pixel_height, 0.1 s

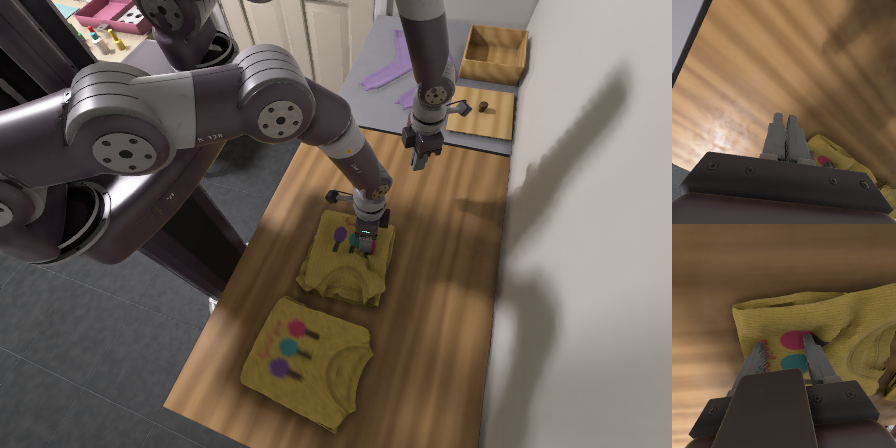R 30 704 348, -2 100 -6, -19 -6 -98, 54. L 158 606 499, 1 100 0, 19 0 -98, 7. Base. Camera 728, -6 87 48, 100 7 0

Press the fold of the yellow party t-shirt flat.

R366238023500500500505 L417162122500500500501 B500500500
